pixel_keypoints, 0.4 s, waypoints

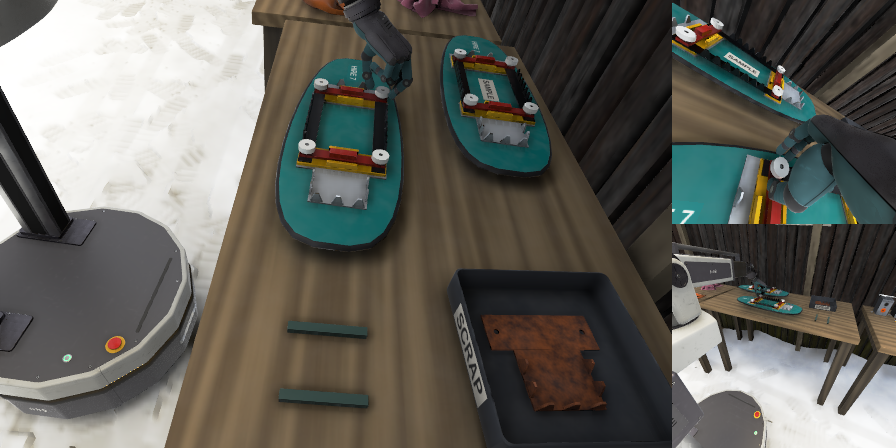R 90 -265 821, -13 68 73, 90 38 -20, 33, tips 15 24 122, 24 72 123, 6 72 123, -9 30 75, -18 31 66. Base. Camera 1338, 10 -67 -73

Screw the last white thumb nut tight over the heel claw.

R559199497535296481556291515t500500500i500500500m500500500r500501502l500501504 B500500500
